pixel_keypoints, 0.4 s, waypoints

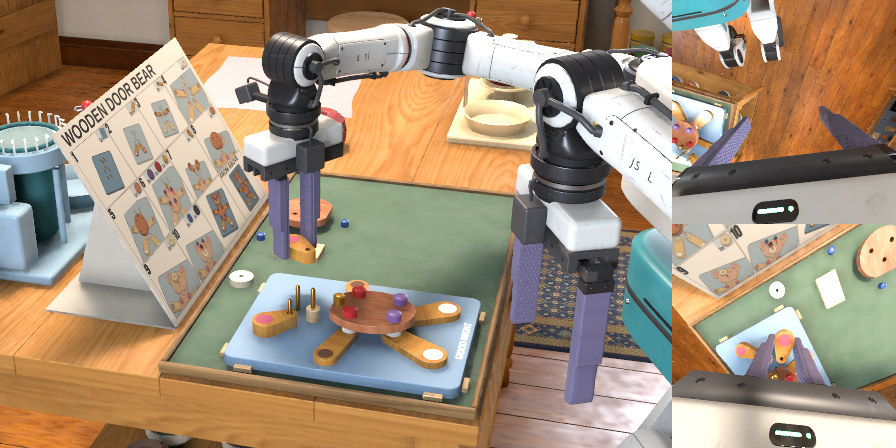R -55 26 1497, -1 89 46, 77 -29 57, 35. L 203 117 1054, -1 89 45, 21 44 -87, 128. Camera 1601, 1 -89 -45

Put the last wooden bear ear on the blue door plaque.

R449435489442559496455554483 L724516500743749500683624500
